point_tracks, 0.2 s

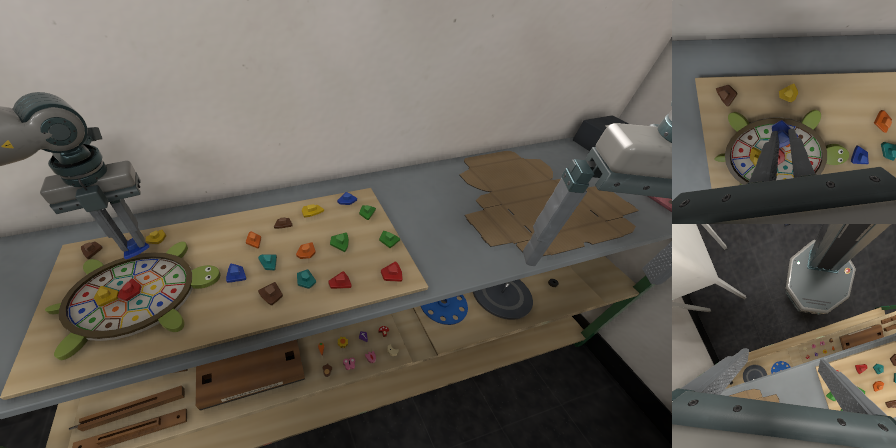R 315 46 395, 0 71 70, -98 -14 14, 128. L -413 35 653, 0 70 71, 92 -28 27, 19. Base. Camera 574, 0 -71 -71
0: (662.7, 182.0, 0.310)
1: (660.7, 270.3, 0.384)
2: (528.1, 251.3, 0.405)
10: (99.6, 194.8, 0.568)
11: (140.8, 237.6, 0.658)
12: (119.9, 243.2, 0.648)
base: (0.000, 0.000, 0.000)

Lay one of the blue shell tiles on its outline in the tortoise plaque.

0: (663.2, 182.2, 0.310)
1: (661.0, 270.5, 0.384)
2: (528.3, 251.4, 0.405)
10: (78.8, 206.6, 0.545)
11: (118.5, 252.4, 0.630)
12: (108.3, 252.2, 0.630)
